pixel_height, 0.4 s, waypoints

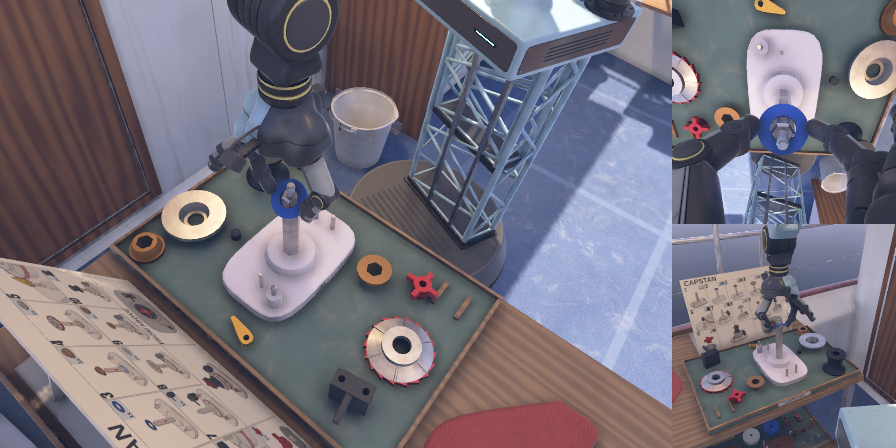R -33 511 443, 1 100 1, -78 0 63, 49, tips 0 -38 176, 30 115 164, 0 34 178, -30 116 164. Camera 699, 5 79 61, 100 -7 0

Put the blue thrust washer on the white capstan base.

R287189196480500515485t500507499i500487509m500490498r500487509
